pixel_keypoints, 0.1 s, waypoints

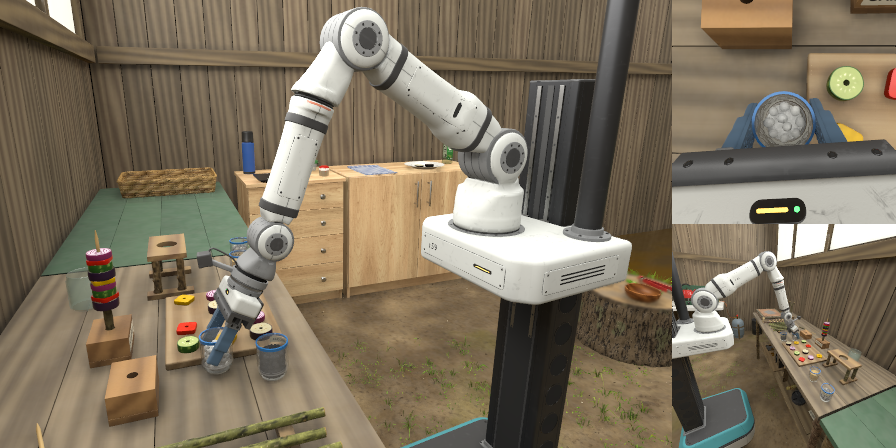R -222 222 810, -47 88 2, -43 -25 87, 56. Base. Camera 483, 0 -96 -27

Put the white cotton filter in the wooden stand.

R403583505376685508367657501 B500500500
